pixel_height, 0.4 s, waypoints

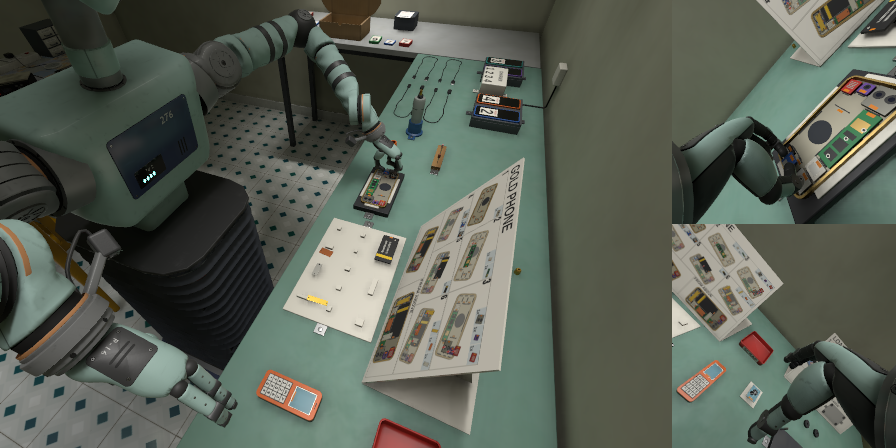R -164 361 100, 0 100 0, 93 0 -38, 81, tips 13 -10 103, 18 89 104, 3 90 105. L 140 604 758, 0 100 0, -93 0 37, 6, tips 15 -25 91, 15 -49 92, 5 -38 53. Base. Camera 629, -2 74 68, 100 2 0

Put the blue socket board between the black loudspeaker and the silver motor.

R186387268 L386174015500498500494t501494498i501506497m500500500 B500500500
